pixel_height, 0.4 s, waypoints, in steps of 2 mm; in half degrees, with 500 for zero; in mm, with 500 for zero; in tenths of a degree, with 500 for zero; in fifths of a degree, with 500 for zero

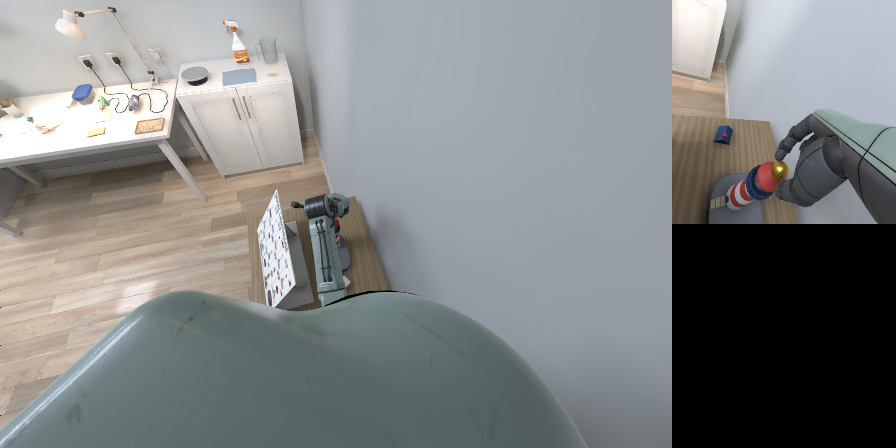R -10 797 528, 0 100 0, 46 0 89, 13, tips 9 35 149, 30 79 150, 9 54 83, -13 50 74. Base. Head 35 58. Camera 1803, 0 85 53, 100 0 0

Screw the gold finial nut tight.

R332217503500500500487t503520498i501481496m500500499r500500499 B500500500 E499500
